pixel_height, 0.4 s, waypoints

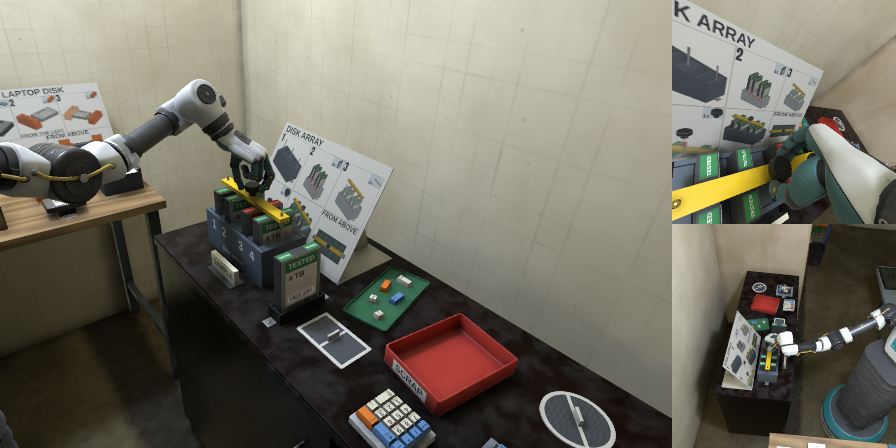R -175 439 961, 0 100 0, 100 0 -3, 33, tips 15 23 125, 24 71 126, 6 71 126, -10 40 66, -21 39 59. Base. Camera 638, 3 48 87, 100 -6 0

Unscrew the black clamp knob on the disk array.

R251185199500417500479t503533488i498483495m499484494r500500497l500500497 B500500500
